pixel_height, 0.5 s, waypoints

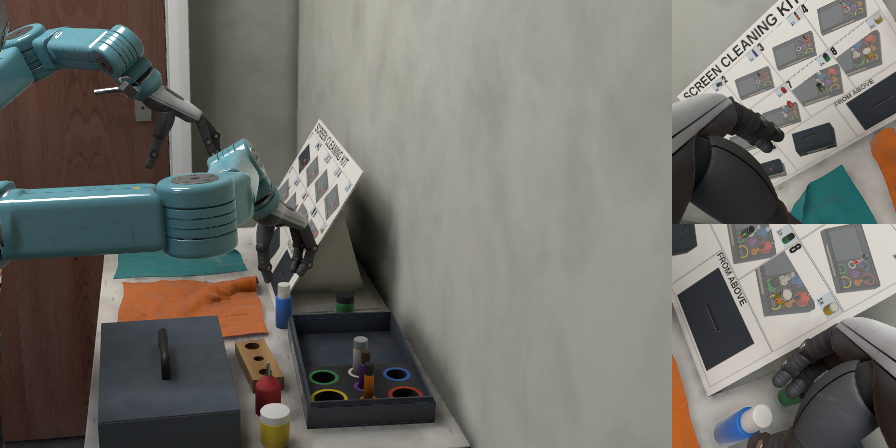R -71 565 1392, 0 100 -1, 74 1 68, 44, tips 15 17 124, 21 76 125, 4 76 125. L -263 435 1587, 0 100 0, -92 0 -40, 96, tips 15 12 123, 21 -106 124, 4 -106 125. Base. Camera 665, 1 33 95, 100 -3 0

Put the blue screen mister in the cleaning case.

R282280082501499500485t500510500i500490500m500490500 L182159231
